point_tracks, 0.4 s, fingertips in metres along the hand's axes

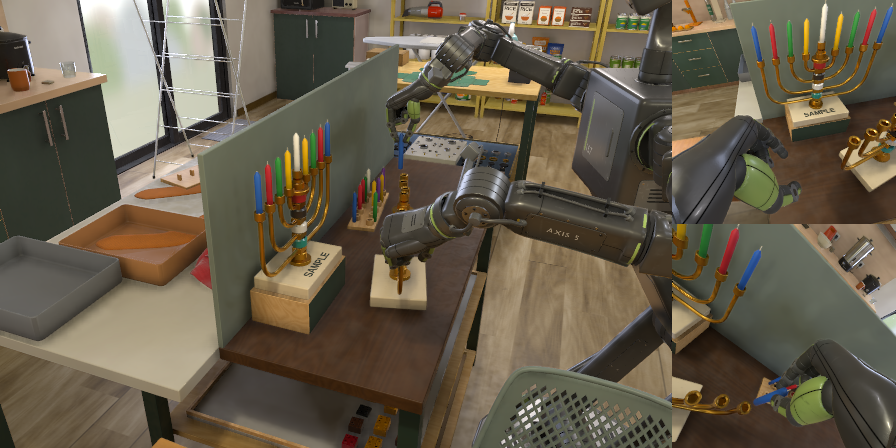R 153 -203 1345, 1 88 47, -94 -15 31, 0, tips 15 37 124, 16 57 126, 6 45 62, -10 42 56, -22 42 51. L 119 49 954, 12 55 82, 97 10 -21, 20, tips 15 -23 124, 15 -71 126, 7 -43 74, -10 -40 66, -22 -39 60. Base. Camera 1542, 0 -89 -45
0: (402.8, 85.2, 1.289)
1: (404.6, 136.7, 1.342)
2: (396.3, 135.8, 1.348)
3 thumb: (0.015, 0.037, 0.124)
4 index: (0.016, 0.057, 0.126)
5 middle: (0.006, 0.045, 0.062)
6 ring: (-0.010, 0.042, 0.056)
7 little: (-0.022, 0.042, 0.051)
10: (405.4, 211.7, 0.855)
11: (418.6, 254.2, 0.950)
12: (394.8, 251.4, 0.959)
13 thumb: (0.015, -0.023, 0.124)
14 index: (0.015, -0.071, 0.126)
15 middle: (0.007, -0.043, 0.074)
16 ring: (-0.010, -0.040, 0.066)
17 little: (-0.022, -0.039, 0.060)
base: (0.000, 0.000, 0.000)

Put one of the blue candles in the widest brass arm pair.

0: (407.2, 85.8, 1.274)
1: (409.0, 137.8, 1.328)
2: (400.3, 137.0, 1.334)
3 thumb: (0.017, 0.046, 0.121)
4 index: (0.018, 0.047, 0.122)
6 ring: (-0.011, 0.042, 0.056)
10: (405.3, 211.5, 0.856)
11: (418.4, 254.0, 0.951)
12: (394.8, 251.3, 0.959)
14 index: (0.015, -0.071, 0.125)
15 middle: (0.007, -0.044, 0.074)
16 ring: (-0.010, -0.040, 0.065)
17 little: (-0.021, -0.039, 0.060)
